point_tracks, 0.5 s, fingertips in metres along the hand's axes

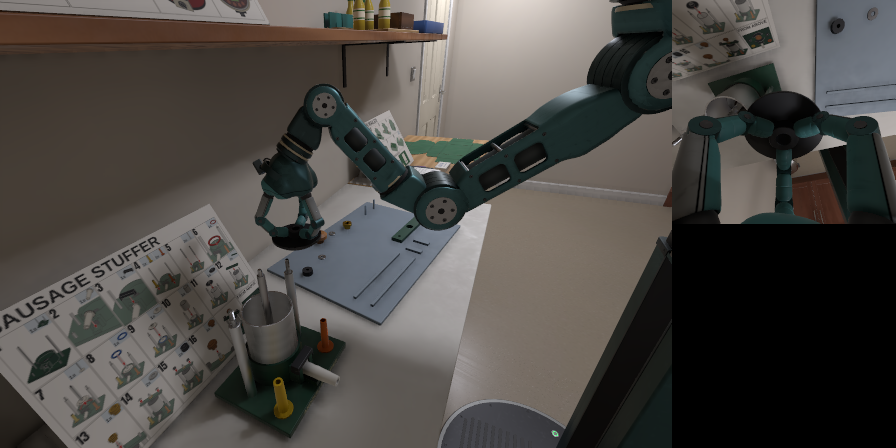R -77 20 632, 5 88 47, 96 -18 23, 27, tips 0 -22 135, 18 11 136, -19 11 135. Base. Camera 1414, -5 -88 -47
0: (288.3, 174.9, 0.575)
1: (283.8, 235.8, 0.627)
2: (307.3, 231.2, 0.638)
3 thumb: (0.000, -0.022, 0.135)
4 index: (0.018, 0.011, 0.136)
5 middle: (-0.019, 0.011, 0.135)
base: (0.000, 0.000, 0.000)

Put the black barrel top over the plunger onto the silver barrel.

0: (245.3, 180.6, 0.480)
1: (248.4, 251.8, 0.530)
2: (267.4, 246.7, 0.542)
3 thumb: (0.000, -0.016, 0.133)
4 index: (0.009, 0.005, 0.130)
5 middle: (-0.011, 0.006, 0.130)
